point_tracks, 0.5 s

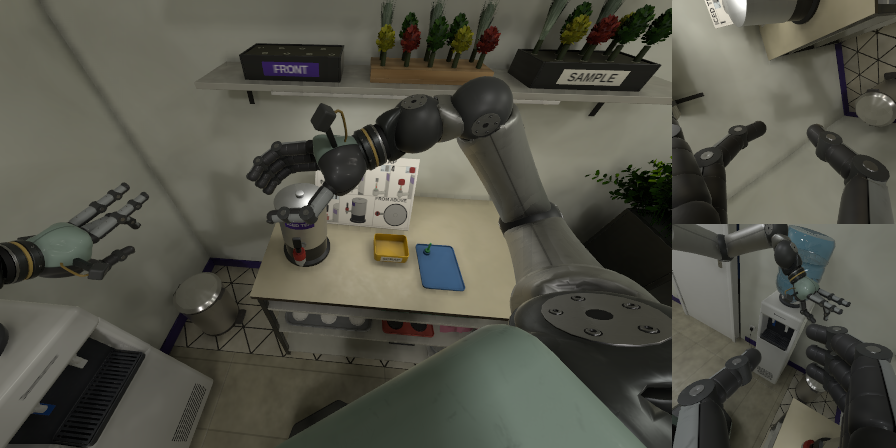R -97 -41 355, -90 43 8, -37 -85 38, 45, tips 0 -32 144, 23 30 146, 0 30 146, -23 30 146. L -435 28 499, 17 -16 97, -39 90 22, 41, tips 0 33 145, 23 -103 129, 0 -26 147, -23 -103 129. Base. Head -25 47. Camera 781, 0 -68 -73
0: (342.7, 159.9, 0.346)
1: (276.1, 213.9, 0.343)
2: (264.8, 179.1, 0.368)
3: (0.000, -0.032, 0.144)
4: (0.023, 0.030, 0.146)
5: (0.000, 0.030, 0.146)
6: (-0.023, 0.030, 0.146)
10: (52.0, 252.6, 0.382)
11: (125.3, 249.1, 0.505)
12: (130.9, 223.5, 0.492)
13: (0.000, 0.033, 0.145)
14: (0.023, -0.103, 0.129)
15: (0.000, -0.026, 0.147)
16: (-0.023, -0.103, 0.129)
base: (0.000, 0.000, 0.000)
head: (-0.429, 0.817)

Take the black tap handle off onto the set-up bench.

0: (342.8, 159.9, 0.346)
1: (276.5, 214.3, 0.343)
2: (264.8, 178.6, 0.368)
3: (0.000, -0.033, 0.145)
4: (0.023, 0.031, 0.147)
5: (0.000, 0.031, 0.147)
6: (-0.023, 0.031, 0.147)
10: (120.1, 232.6, 0.484)
11: (178.4, 225.7, 0.600)
12: (164.4, 204.7, 0.588)
13: (0.000, 0.030, 0.145)
15: (0.000, -0.027, 0.147)
